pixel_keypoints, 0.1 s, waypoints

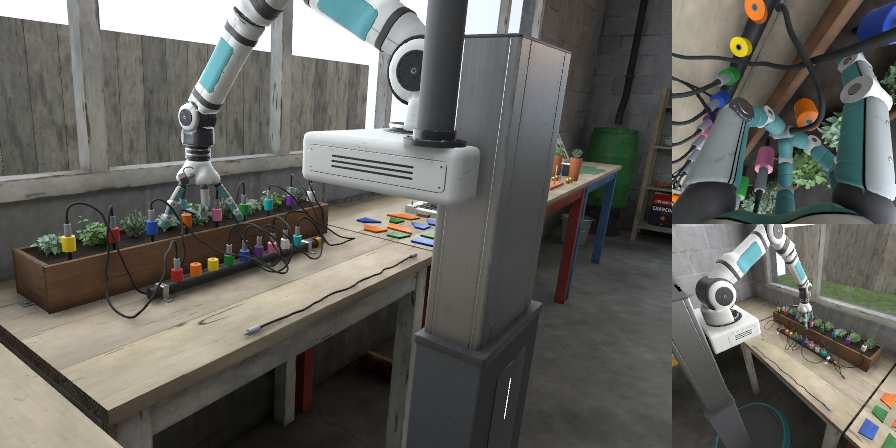R -346 -14 1256, -6 97 26, -52 -25 82, 9, tips 0 -12 132, 89 -29 145, 6 11 132, -6 12 133, -97 -31 142. Base. Camera 455, 5 -97 -25

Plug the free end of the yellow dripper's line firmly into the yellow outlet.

R360425500363496503360494497t500508494i500500500m496492495r503493494l500500500 B500500500
